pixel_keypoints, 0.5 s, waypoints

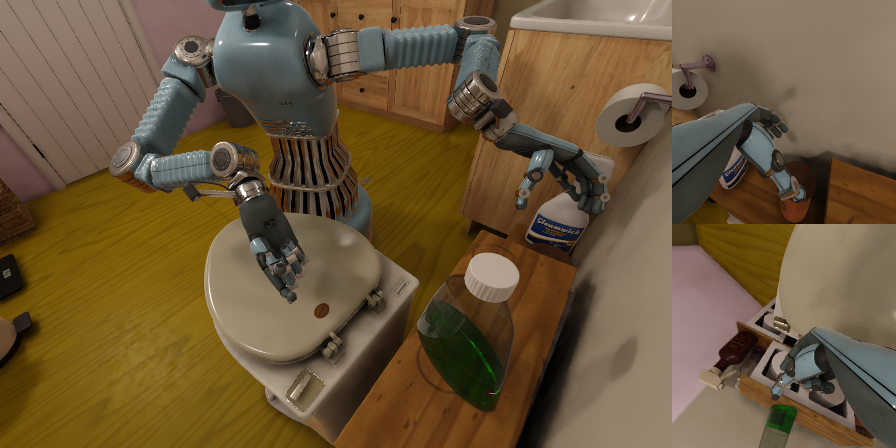R -81 92 482, 47 34 -81, 21 85 48, 16, tips 17 61 127, 16 117 128, 6 70 81, -9 63 71, -21 61 63. L 397 -37 540, -6 99 8, -100 -6 6, 107, tips 17 -27 126, 25 -151 128, 7 -150 128, -11 -151 122, -27 -151 107. Camera 550, -7 -73 -68

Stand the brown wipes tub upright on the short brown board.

R428538501446573503452595498t499500500i500500500m500499501r500500500l501499499 L714426595677517579742519602t500501500i500499499m500500500r500500499l499498498
